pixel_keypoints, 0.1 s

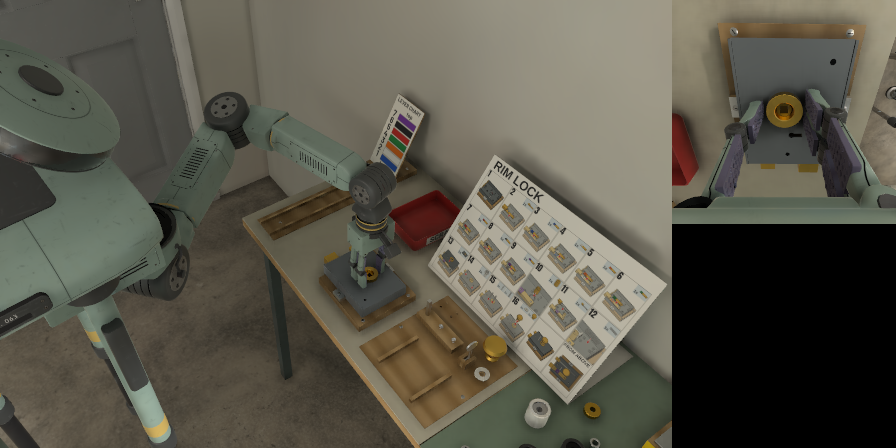R 73 101 1352, 1 71 71, -83 40 -38, 44. Base. Camera 1106, -1 -70 -72

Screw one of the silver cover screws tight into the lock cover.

R534510500545557501519578499 B500500500
